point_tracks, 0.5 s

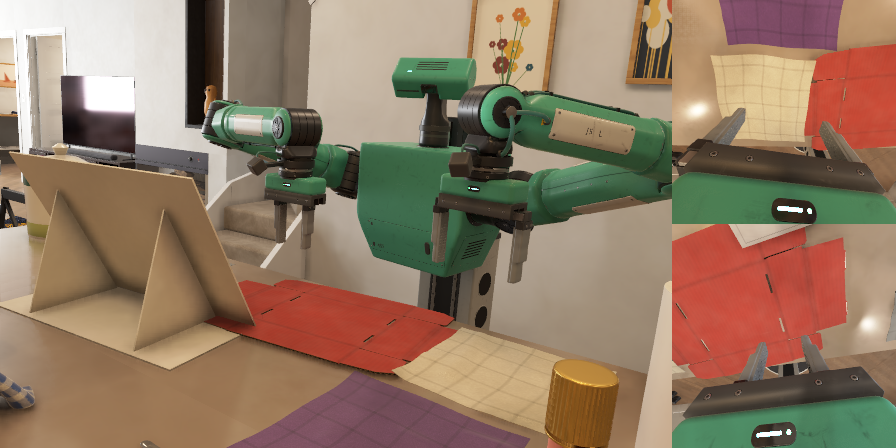R -81 29 1056, -5 98 21, -82 -16 55, 50. L 195 55 782, -6 98 20, -71 -18 68, 110. Base. Camera 1286, 6 -98 -20
0: (294.6, 175.3, 1.031)
1: (306.8, 241.8, 1.037)
2: (277.9, 235.2, 1.075)
10: (483.3, 176.9, 0.758)
11: (435.4, 252.0, 0.827)
12: (517.1, 273.3, 0.738)
base: (0.000, 0.000, 0.000)

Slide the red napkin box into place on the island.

0: (299.3, 213.7, 1.001)
1: (312.4, 281.7, 1.007)
2: (280.9, 274.3, 1.041)
10: (483.3, 176.9, 0.758)
11: (435.4, 252.0, 0.827)
12: (517.2, 273.3, 0.738)
